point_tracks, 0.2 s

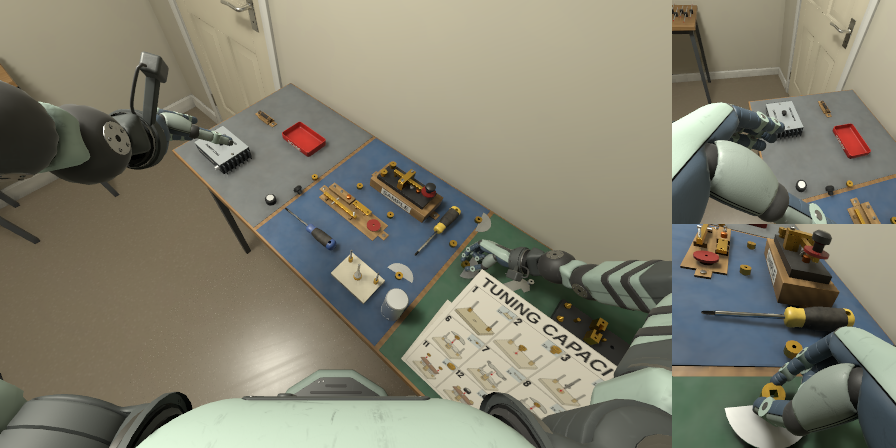R 346 104 790, -52 54 66, -22 -83 51, 6, tips 14 26 105, 13 53 105, 6 37 54, -8 34 49. L -197 -142 458, 58 -10 81, 76 43 -49, 81, tips 13 10 103, 18 -89 104, 3 -89 105, -11 -90 102. Base. Head 0 58. Camera 747, 0 -53 -85
0: (506.5, 239.3, 0.710)
1: (468.0, 266.7, 0.783)
2: (463.7, 257.8, 0.797)
3: (0.014, 0.026, 0.105)
4: (0.013, 0.053, 0.105)
5: (0.006, 0.037, 0.054)
6: (-0.008, 0.034, 0.049)
10: (114.3, 115.6, 0.361)
11: (225.3, 139.9, 0.433)
12: (189.4, 121.8, 0.483)
13: (0.013, 0.010, 0.103)
14: (0.018, -0.089, 0.104)
15: (0.003, -0.089, 0.105)
16: (-0.011, -0.090, 0.102)
base: (0.000, 0.000, 0.000)
head: (0.001, 1.013)

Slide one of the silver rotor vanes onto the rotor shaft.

0: (511.2, 234.8, 0.692)
1: (470.8, 262.2, 0.767)
2: (467.4, 255.3, 0.777)
3: (0.014, 0.031, 0.103)
4: (0.013, 0.046, 0.104)
5: (0.006, 0.038, 0.053)
6: (-0.008, 0.035, 0.048)
10: (114.1, 115.7, 0.361)
11: (225.3, 140.0, 0.433)
12: (189.3, 121.9, 0.483)
head: (-0.002, 1.011)
